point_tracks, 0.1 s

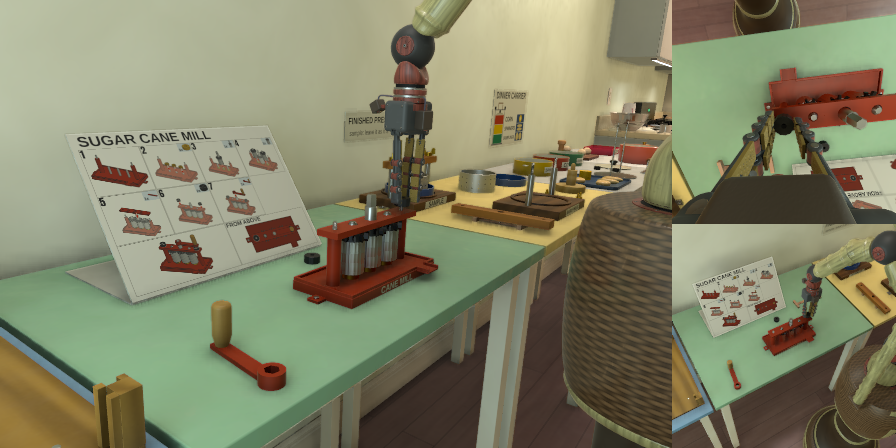R 135 -64 1075, -3 97 25, -68 16 -72, 31. Base. Camera 355, 3 -97 -25
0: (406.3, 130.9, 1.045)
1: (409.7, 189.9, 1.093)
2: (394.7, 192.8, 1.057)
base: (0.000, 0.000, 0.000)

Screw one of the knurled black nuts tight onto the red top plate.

0: (405.7, 133.8, 1.047)
1: (407.7, 192.9, 1.091)
2: (395.7, 195.3, 1.062)
